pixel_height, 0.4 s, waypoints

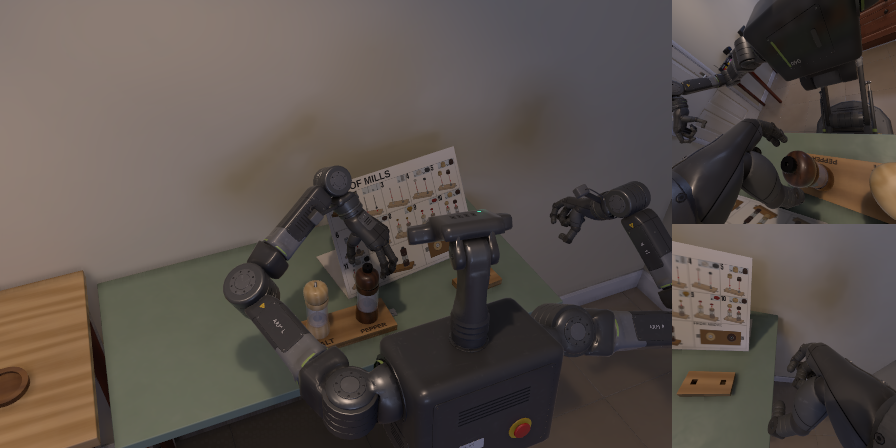R 536 989 1175, -39 92 -3, -6 0 100, 29, tips 16 17 107, 16 77 107, 6 43 74, -10 40 66, -21 40 59. L 57 970 1039, 0 100 -1, -85 0 52, 74, tips 15 -3 125, 24 -91 125, 6 -93 125, -10 -40 66, -21 -39 59. Base. Camera 1164, -1 63 78, 100 2 0

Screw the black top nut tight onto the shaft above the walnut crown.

R554231175500500500500t500500500i500500500m500500499r500500500l500500500 L367265193501408500467t500483500i500518500m500519500r500500499l501500499 B500500500
